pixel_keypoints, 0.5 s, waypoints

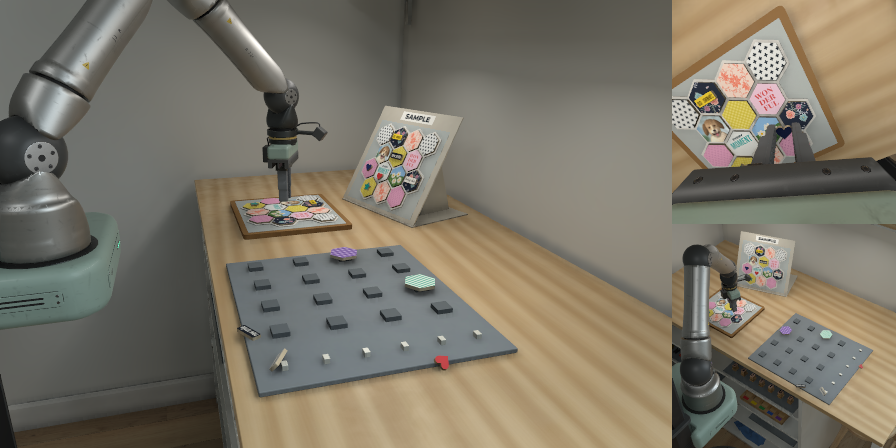R -118 -68 1254, 1 95 32, -13 32 -94, 21. Camera 1230, 0 -95 -32

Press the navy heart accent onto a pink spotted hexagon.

R436372596436439589438444598
